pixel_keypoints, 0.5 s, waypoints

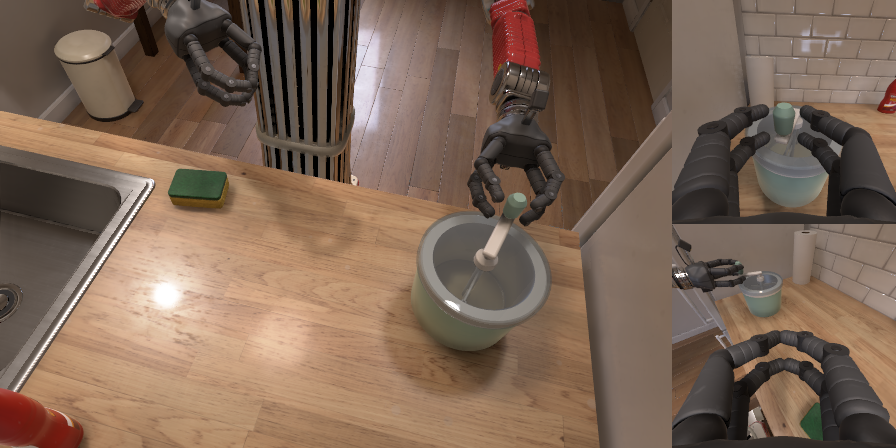R -132 -192 628, 60 80 1, -72 54 -42, 0, tips 18 -9 142, 18 2 142, -18 5 142, -18 -5 142. L 240 -26 588, -25 83 -50, -97 -22 11, 34, tips 18 25 147, 18 -25 147, -18 -24 147, -18 25 147. Camera 632, 3 -59 -81

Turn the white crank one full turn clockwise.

R360202500t500501499i500498499m500497498r500504498 L692340437664441454702454452t500500500i500500500m500500500r500501499
